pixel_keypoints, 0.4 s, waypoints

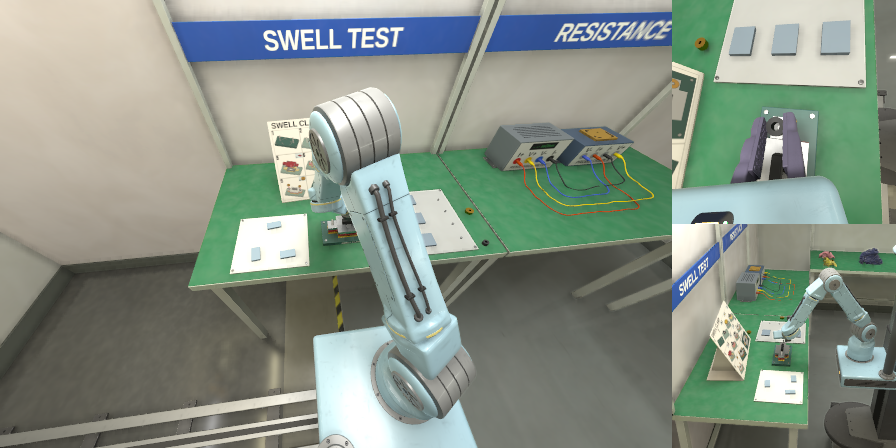R 110 -35 738, 72 19 66, 37 71 -61, 19. Base. Head -8 50. Camera 636, 0 -65 -76

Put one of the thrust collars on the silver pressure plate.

R507470506530480501534489509 B500500500
